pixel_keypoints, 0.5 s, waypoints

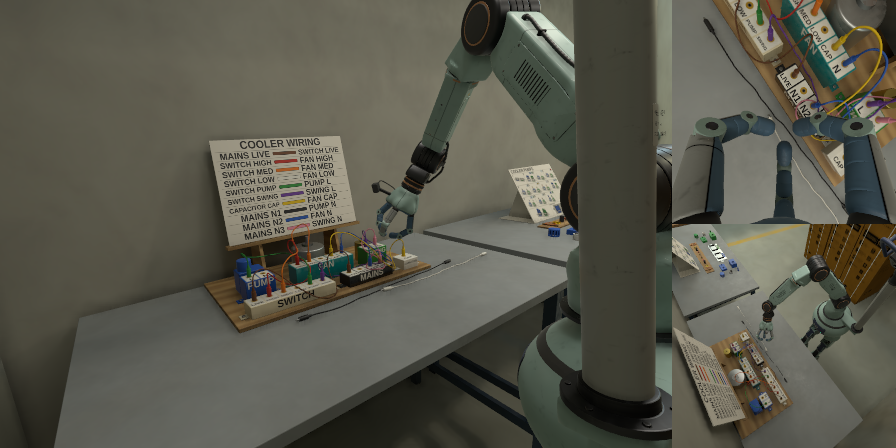R 142 31 987, -43 85 32, 45 -11 89, 23, tips 0 -20 133, 16 10 133, -17 10 133. Base. Camera 1227, -6 -97 -22

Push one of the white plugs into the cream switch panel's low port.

R578489553557542532567547524t500500500i500500500m500500500 B500500500
